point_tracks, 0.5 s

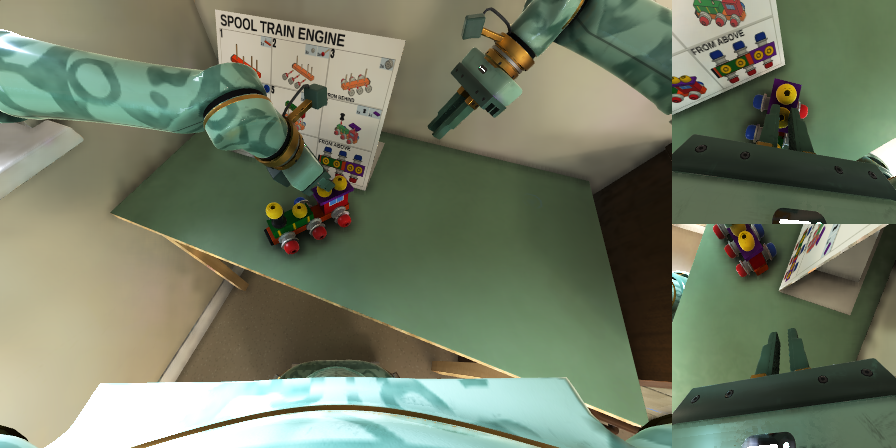R 203 -191 447, -50 52 69, -19 -84 50, 13. L -21 -83 433, 43 20 88, 52 74 -42, 13. Base. Camera 447, 0 -51 -86
0: (497.0, 67.1, 0.364)
1: (440.5, 132.7, 0.439)
2: (433.5, 122.3, 0.455)
10: (285.2, 149.4, 0.327)
11: (328.4, 185.8, 0.426)
12: (319.7, 174.4, 0.440)
base: (0.000, 0.000, 0.000)

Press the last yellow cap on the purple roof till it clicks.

0: (496.9, 67.0, 0.365)
1: (440.4, 132.6, 0.439)
2: (433.5, 122.2, 0.456)
10: (286.8, 153.1, 0.334)
11: (328.6, 188.4, 0.433)
12: (320.1, 177.2, 0.447)
